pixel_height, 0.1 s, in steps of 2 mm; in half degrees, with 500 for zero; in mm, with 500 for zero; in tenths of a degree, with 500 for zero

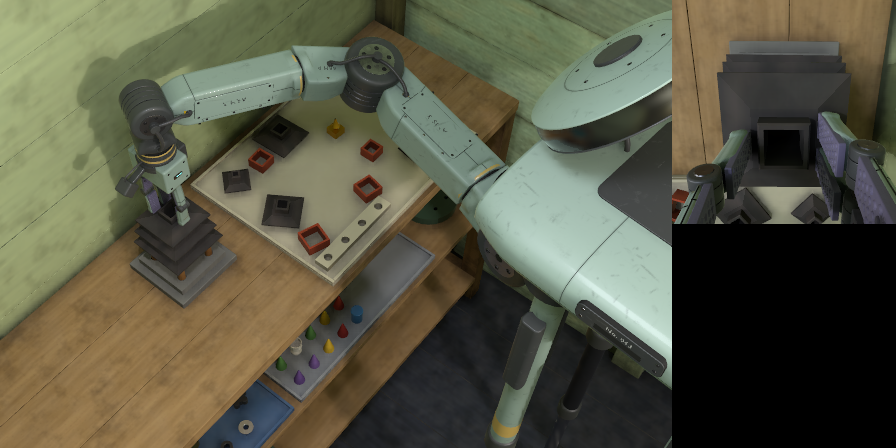R -292 1322 991, 0 100 1, -77 0 64, 45. Base. Camera 2247, -1 81 58, 100 1 0

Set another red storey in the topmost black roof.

R171200470500501500500 B500500500
